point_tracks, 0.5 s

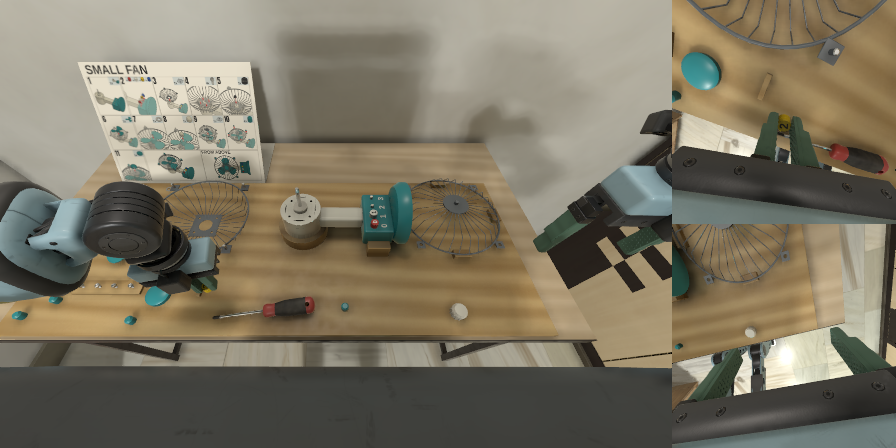R 351 27 335, 0 57 82, 100 2 -1, 110. L -250 116 459, 0 58 81, 98 -17 12, 16. Base. Head 0 55. Camera 514, 0 -58 -82
0: (692.7, 180.7, 0.236)
1: (540.0, 241.2, 0.335)
2: (634.7, 243.4, 0.334)
10: (168.8, 253.9, 0.362)
11: (213.8, 282.0, 0.462)
12: (194.3, 285.6, 0.457)
base: (0.000, 0.000, 0.000)
head: (0.001, 0.954)

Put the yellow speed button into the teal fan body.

0: (692.6, 180.9, 0.236)
1: (540.0, 241.4, 0.336)
2: (634.6, 243.6, 0.334)
10: (247.9, 208.0, 0.367)
11: (271.4, 246.6, 0.466)
12: (260.7, 247.3, 0.465)
